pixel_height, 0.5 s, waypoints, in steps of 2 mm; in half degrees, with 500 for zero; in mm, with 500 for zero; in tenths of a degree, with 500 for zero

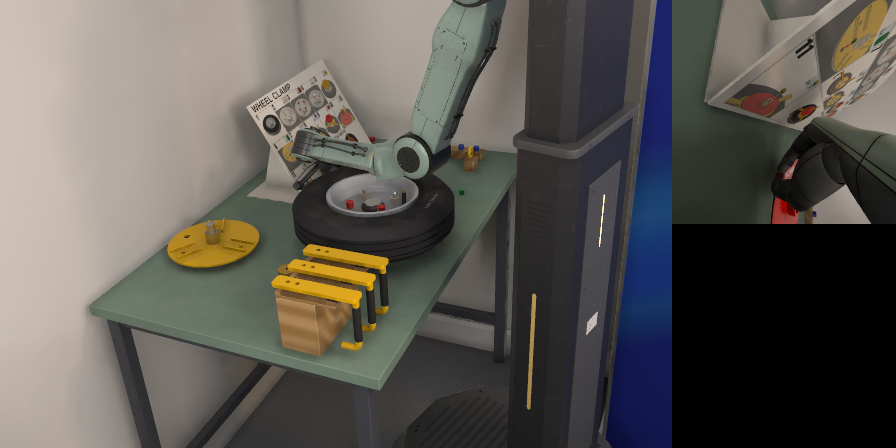R -18 884 1872, 66 74 16, -24 0 97, 2, tips 20 42 148, 22 71 150, 8 54 76, -13 52 67. Base. Camera 1647, -4 47 88, 100 8 0

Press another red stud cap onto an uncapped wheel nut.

R355184378502500489498t500504499i500495498m500500500r500500500 B500500500
